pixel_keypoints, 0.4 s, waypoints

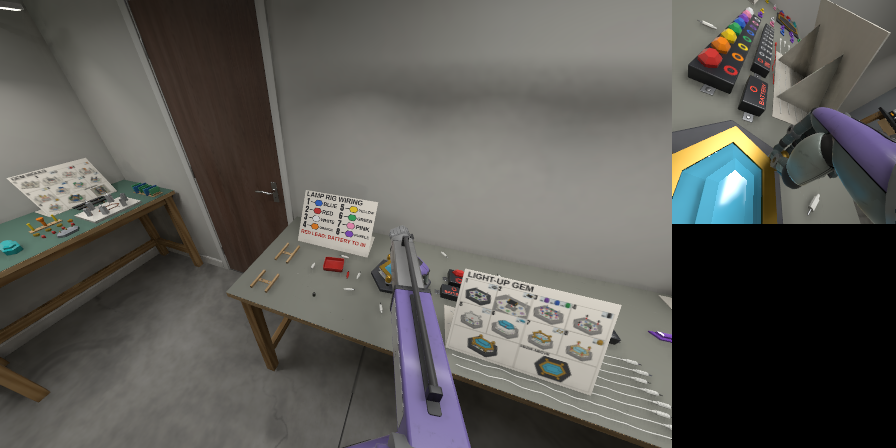R 352 245 976, 1 81 58, 73 40 -56, 2, tips 24 43 117, 24 55 121, 3 65 122, -8 29 64, -17 31 57. Base. Camera 1704, 0 -82 -57

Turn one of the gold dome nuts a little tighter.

R584555499577583495580585502t495511495i498496498m503488495r499500503l500500502
